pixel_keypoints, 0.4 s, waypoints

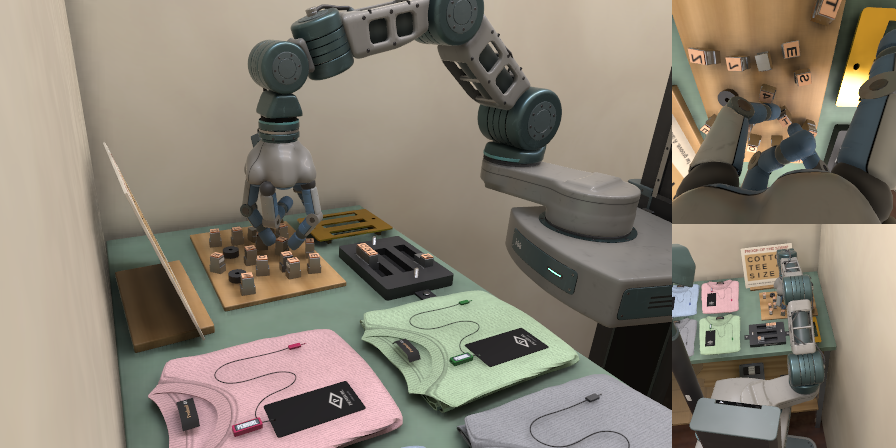R -87 22 781, -2 93 37, 95 13 -27, 21, tips 0 -20 157, 126 0 136, 0 21 157, 23 0 98. Base. Camera 353, 2 -93 -37

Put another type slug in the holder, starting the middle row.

R443410499435517497454521500t500504501i500500500m500495501r500500500 B500500500
